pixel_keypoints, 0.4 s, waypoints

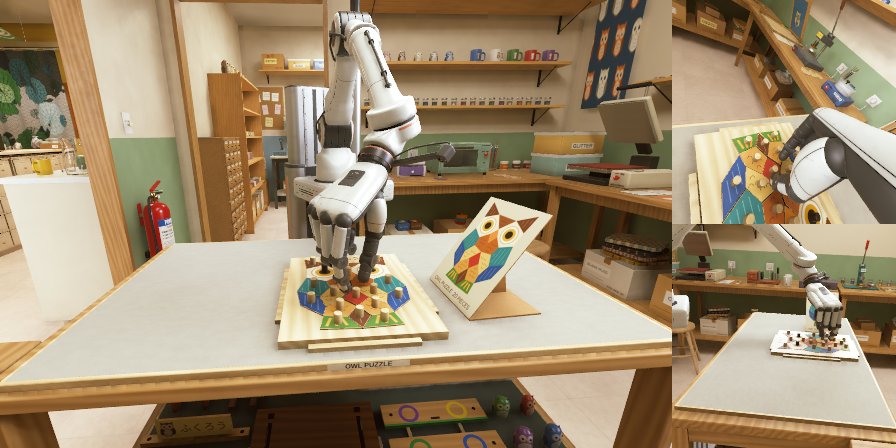R 30 90 530, 1 97 26, -70 19 -69, 15, tips 21 41 177, 22 89 179, 9 64 95, -14 58 85, -31 58 76. Base. Camera 1119, -1 -96 -27

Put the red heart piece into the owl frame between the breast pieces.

R514404477523509487504518471t500492499i499510500m499498509r500500508l500499506 B500500500
